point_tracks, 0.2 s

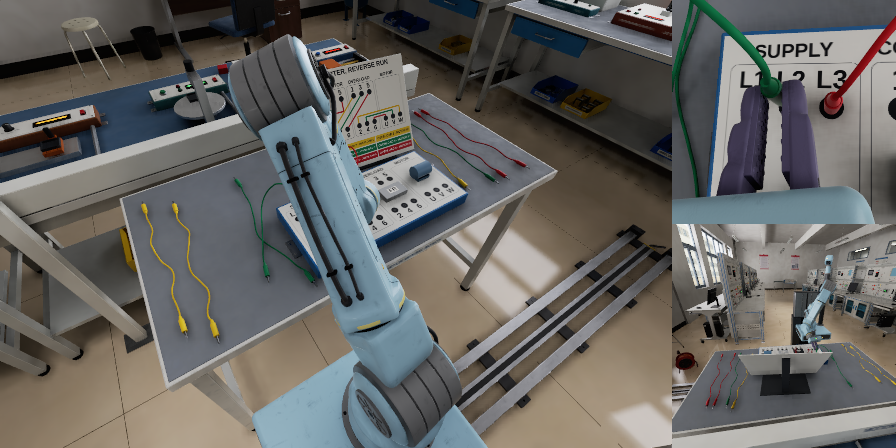R -62 -61 825, -55 -9 83, 75 -50 44, 10. Base. Head -32 49. Camera 1481, 0 -65 -76
0: (336.7, 201.1, 0.725)
1: (306.2, 202.2, 0.818)
2: (315.4, 196.6, 0.832)
base: (0.000, 0.000, 0.000)
head: (-0.553, 0.859)

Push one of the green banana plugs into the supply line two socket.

0: (337.1, 201.8, 0.727)
1: (308.3, 201.9, 0.822)
2: (314.3, 198.2, 0.831)
